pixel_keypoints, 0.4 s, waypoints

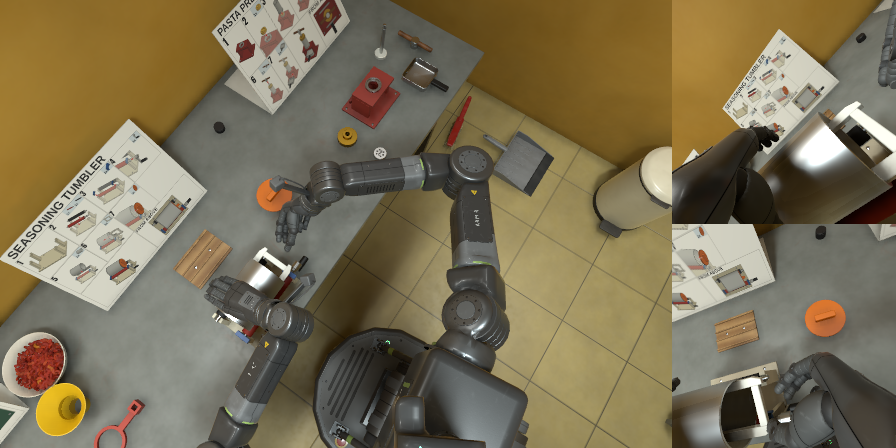R -124 43 1093, -28 90 33, -36 -42 83, 30, tips 15 23 125, 24 68 126, 6 68 125, -10 40 66, -21 39 59. L -221 182 1061, -29 32 90, 80 60 5, 96, tips 15 25 116, 21 -119 117, 4 -120 118, -12 -120 113, -28 -116 93. Base. Camera 1225, -1 -29 -96

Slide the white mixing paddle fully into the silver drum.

R472470571449533526448531522t501505499i499497499m500496499r500500500l500500500 L415601521428635519389591519t500500500i500501500m500500500r500501501l500499499 B500500500
